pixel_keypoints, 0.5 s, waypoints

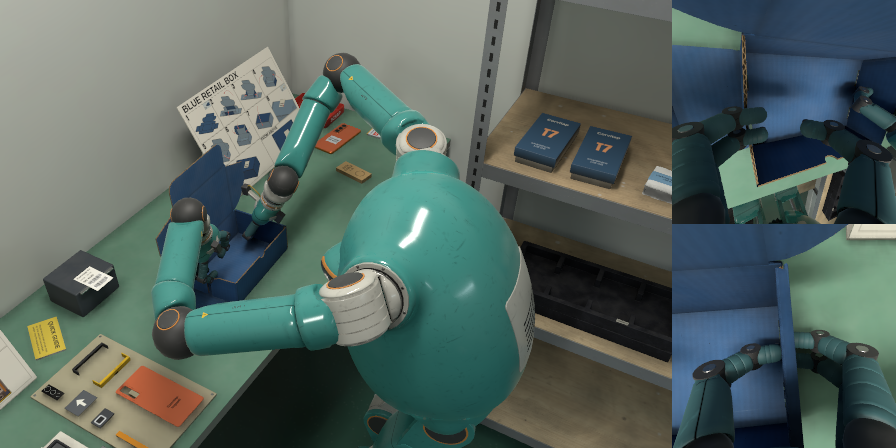R -213 20 1838, -38 51 77, 49 -59 64, 4, tips 0 -9 128, 12 11 131, -12 12 130. L -282 97 1670, 10 49 86, 45 -80 40, 32, tips 0 25 129, 12 -25 131, -12 -24 131. Base. Camera 1201, -1 -78 -63

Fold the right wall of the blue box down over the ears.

R434471504416513501419508499t500513491i500485492m500490495 L366527502387547503374578501t500501500i500498501m500498501 B500500500
